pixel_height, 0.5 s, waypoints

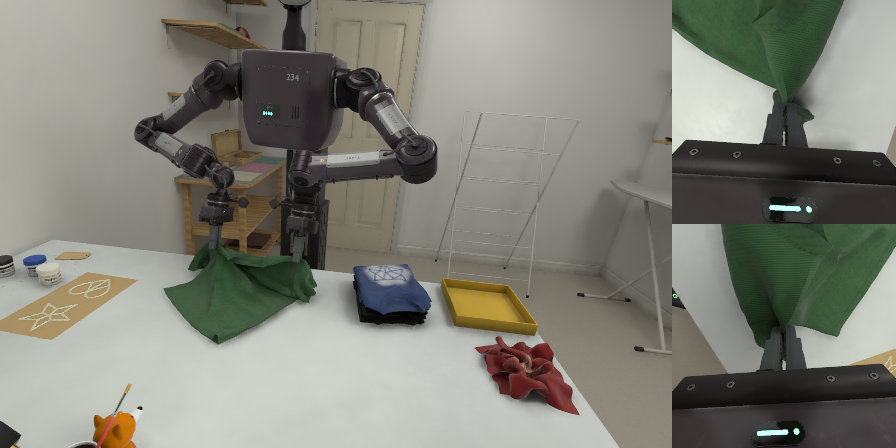R -340 442 960, -7 97 -24, -25 -25 -94, 4. L -80 430 886, -7 97 -25, 25 26 93, 3. Base. Camera 548, 2 34 94, 100 -7 0

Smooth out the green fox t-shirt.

R218254060503499499498 L297260101500500500497 B500500500
